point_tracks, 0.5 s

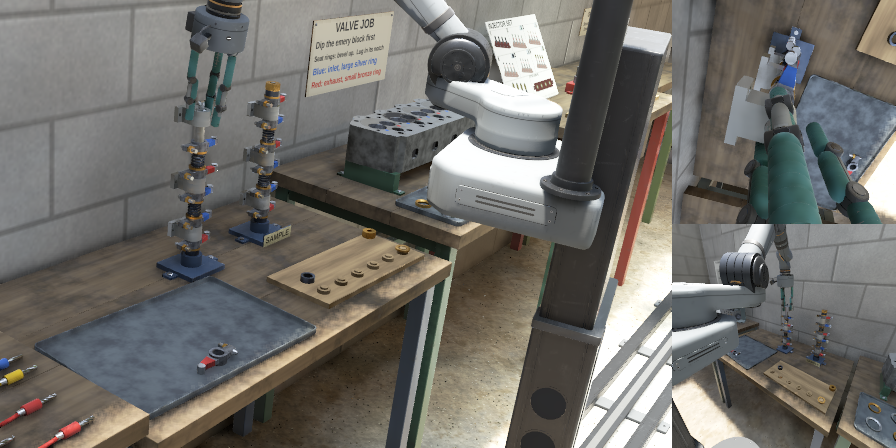R -253 -213 1740, -23 87 43, 88 0 47, 43. Base. Camera 812, 12 -92 -37
0: (214.5, 53.2, 1.688)
1: (188.0, 111.6, 1.725)
2: (219.0, 113.5, 1.754)
base: (0.000, 0.000, 0.000)

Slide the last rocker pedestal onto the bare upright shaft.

0: (213.6, 69.4, 1.699)
1: (188.5, 127.2, 1.736)
2: (217.1, 128.8, 1.764)
